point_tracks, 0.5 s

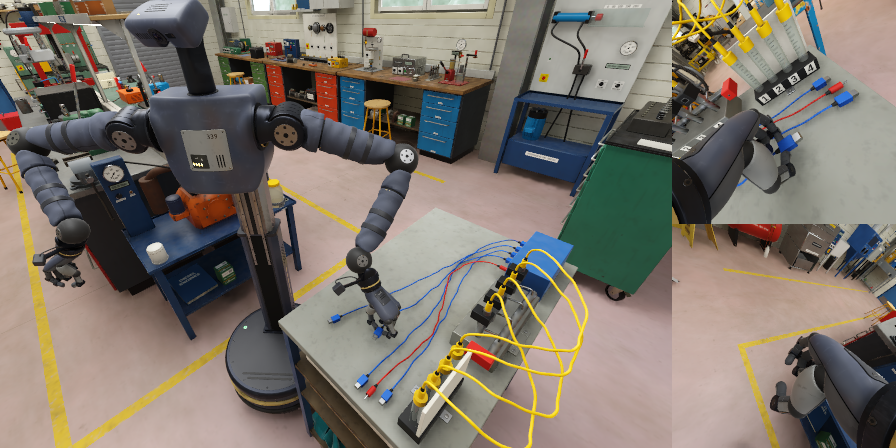R -827 197 957, 7 87 49, -99 1 13, 17, tips 17 25 106, 17 69 108, 6 43 74, -10 40 66, -21 40 59. L 126 309 880, -1 85 53, -72 -37 59, 4, tips 19 -34 106, 18 -63 108, 6 -44 63, -10 -42 57, -22 -41 51. Base. Camera 807, -4 -81 -59
0: (49.3, 254.8, 0.898)
1: (74.8, 286.3, 0.955)
2: (64.4, 286.2, 0.959)
3: (0.017, 0.025, 0.106)
4: (0.017, 0.069, 0.108)
5: (0.006, 0.043, 0.074)
6: (-0.010, 0.040, 0.066)
7: (-0.021, 0.040, 0.059)
10: (382.9, 301.1, 0.816)
11: (375.8, 328.5, 0.887)
12: (382.5, 333.4, 0.873)
13: (0.019, -0.034, 0.106)
14: (0.018, -0.063, 0.108)
15: (0.006, -0.044, 0.063)
16: (-0.010, -0.042, 0.057)
17: (-0.022, -0.041, 0.051)
base: (0.000, 0.000, 0.000)

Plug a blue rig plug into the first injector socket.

0: (49.3, 254.9, 0.898)
1: (74.9, 286.4, 0.955)
2: (64.5, 286.2, 0.959)
4: (0.017, 0.070, 0.108)
5: (0.006, 0.044, 0.074)
7: (-0.021, 0.039, 0.059)
10: (413.9, 274.7, 0.831)
11: (407.7, 303.1, 0.904)
12: (414.6, 304.8, 0.897)
13: (0.023, -0.064, 0.083)
14: (0.026, -0.030, 0.081)
15: (0.006, -0.045, 0.063)
17: (-0.022, -0.042, 0.050)
